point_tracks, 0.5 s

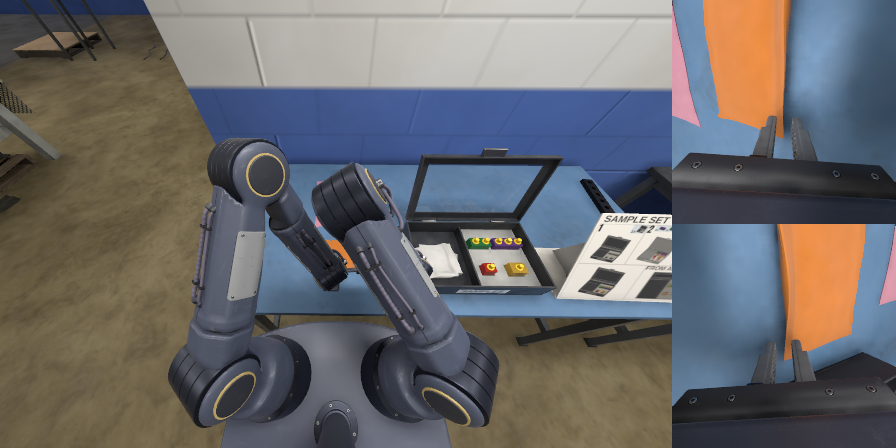R 192 161 767, 0 18 98, 1 -98 18, 18. L -13 160 767, 0 18 98, -1 98 -18, 18. Base. Head 0 54. Camera 744, 0 -58 -81
0: (401.1, 271.2, 0.649)
1: (391.2, 275.9, 0.763)
2: (390.8, 264.5, 0.770)
10: (330.3, 270.6, 0.649)
11: (331.0, 275.4, 0.764)
12: (331.1, 264.0, 0.771)
base: (0.000, 0.000, 0.000)
head: (0.000, 0.949)

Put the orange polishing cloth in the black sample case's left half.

0: (403.0, 265.0, 0.626)
1: (393.4, 280.9, 0.728)
2: (391.9, 260.9, 0.750)
10: (329.7, 263.6, 0.626)
11: (330.5, 279.3, 0.729)
12: (330.9, 259.3, 0.750)
head: (-0.002, 0.948)
